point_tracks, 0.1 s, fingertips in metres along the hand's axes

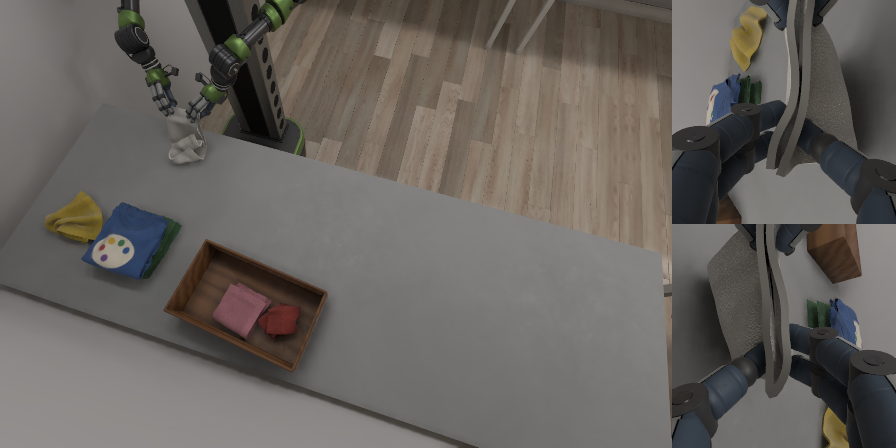R -595 -405 1119, 29 95 9, -13 14 -98, 4, tips 0 -13 148, 12 7 148, -12 8 148. L -505 -379 1110, -72 67 19, 13 -14 98, 3, tips 0 13 147, 12 -6 148, -12 -9 148. Base. Camera 1835, 1 -34 -94
0: (157.1, 76.4, 1.108)
1: (170.8, 110.5, 1.131)
2: (166.5, 109.0, 1.108)
3 thumb: (0.000, -0.013, 0.148)
4 index: (0.012, 0.007, 0.148)
5 middle: (-0.012, 0.008, 0.148)
10: (214.5, 90.9, 1.087)
11: (194.5, 116.9, 1.121)
12: (190.8, 115.6, 1.099)
13 thumb: (0.000, 0.013, 0.147)
14 index: (0.012, -0.006, 0.148)
15 middle: (-0.012, -0.009, 0.148)
base: (0.000, 0.000, 0.000)

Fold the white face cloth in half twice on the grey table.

0: (151.9, 74.2, 1.083)
1: (166.5, 109.1, 1.108)
2: (162.7, 108.1, 1.089)
3 thumb: (0.000, -0.001, 0.143)
4 index: (0.012, -0.002, 0.145)
5 middle: (-0.012, -0.001, 0.145)
10: (210.6, 88.9, 1.062)
11: (190.7, 115.5, 1.099)
12: (187.3, 114.6, 1.079)
13 thumb: (0.000, 0.002, 0.143)
14 index: (0.012, 0.001, 0.145)
15 middle: (-0.012, -0.001, 0.145)
